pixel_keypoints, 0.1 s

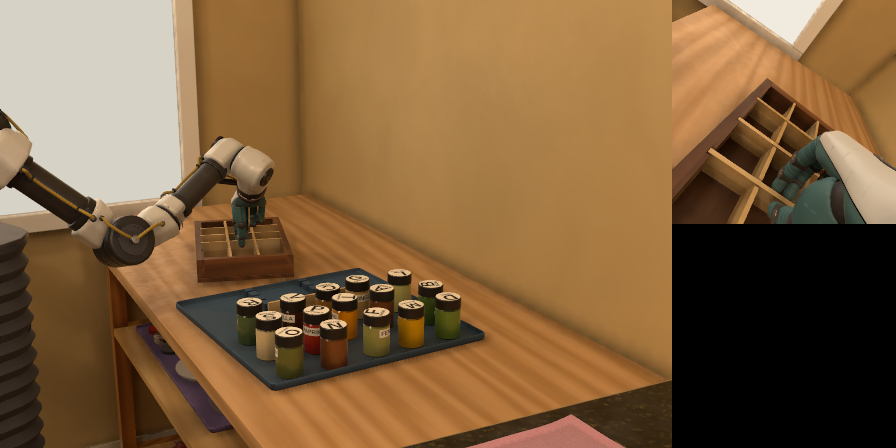R -213 34 2098, -4 94 34, -18 -34 92, 8, tips 15 35 124, 20 58 126, 4 58 125, -10 40 66, -21 39 60. Base. Camera 637, -1 -96 -26

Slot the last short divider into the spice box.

R406424489407505487406498491t500499500i502502500m501502500r499500500l500500500 B500500500
